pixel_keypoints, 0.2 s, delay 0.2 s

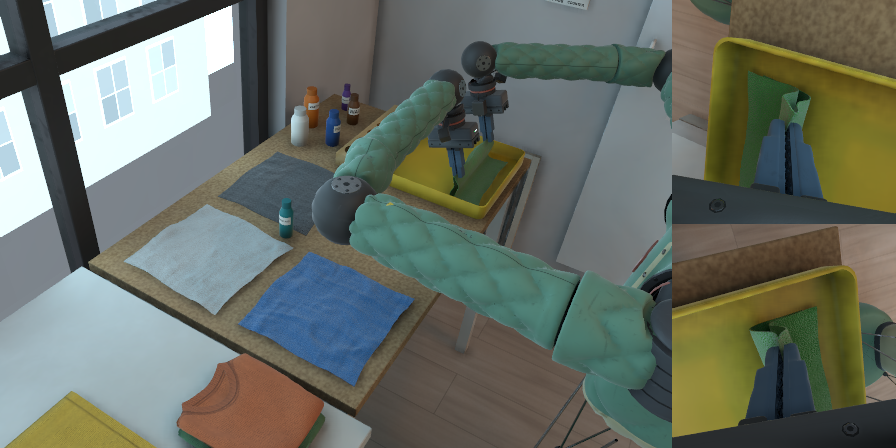R 402 -230 1641, 22 86 46, 82 9 -56, 2. L 295 -126 1496, 23 86 46, -82 -9 56, 2. Base. Camera 1661, 6 -78 -62

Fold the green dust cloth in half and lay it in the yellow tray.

R629316522637380515642379517 L597364525607432517613431519 B500500500
